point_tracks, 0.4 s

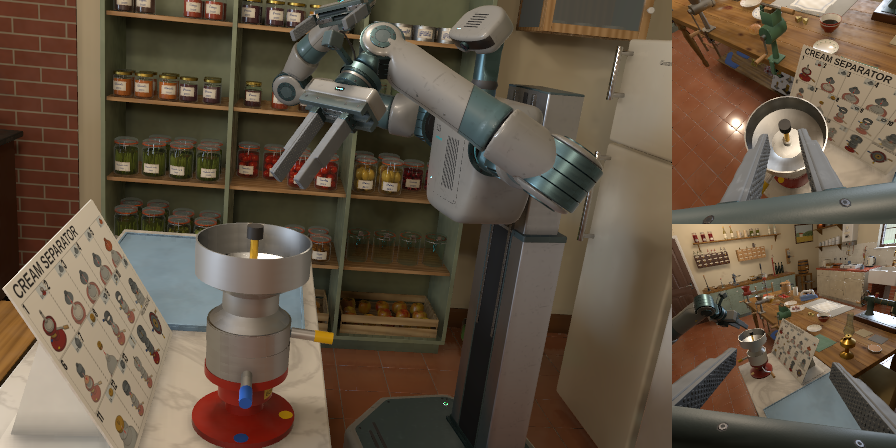R -37 -455 1548, -38 53 -76, -88 5 48, 128. L -66 -73 984, -54 79 -30, -73 -26 63, 40. Base. Camera 601, 9 -96 -28
0: (338.7, 13.3, 1.639)
1: (347.4, 21.7, 1.513)
2: (292.5, 34.0, 1.584)
10: (334.2, 113.7, 1.020)
11: (276.9, 169.3, 1.003)
12: (304.9, 178.1, 0.965)
base: (0.000, 0.000, 0.000)

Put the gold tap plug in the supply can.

0: (338.6, 13.4, 1.639)
1: (347.3, 21.8, 1.512)
2: (292.3, 34.1, 1.583)
10: (342.4, 101.9, 1.027)
11: (286.1, 157.3, 1.010)
12: (314.3, 165.5, 0.973)
